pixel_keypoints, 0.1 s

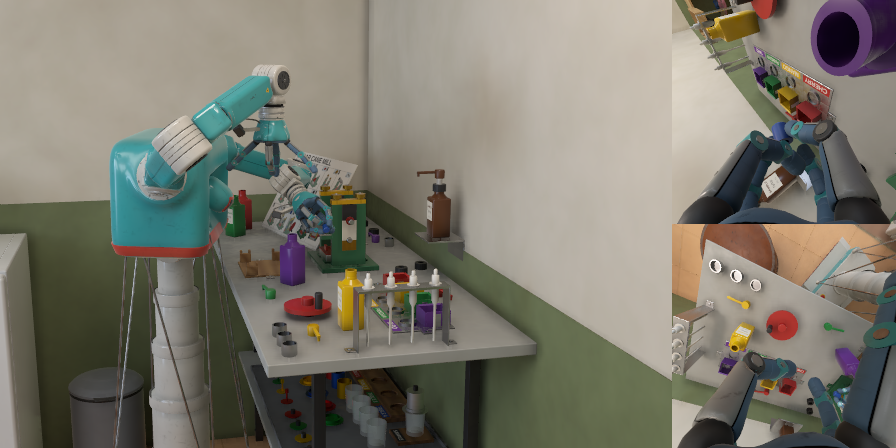R -146 -113 1976, -1 98 20, 12 -20 97, 27, tips 0 7 113, 99 0 106, 0 47 123, -97 0 107. L -31 9 2338, 53 63 -56, -61 75 26, 12, tips 0 11 122, -15 0 95, 0 -15 125, -29 0 123. Base. Camera 646, 0 -98 -21

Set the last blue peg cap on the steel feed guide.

R435347500434427498438423502t500499500i500500500m500500499r500500499 L471473497489509487494502491t500495498i500500500m500507498r500500500 B500500500
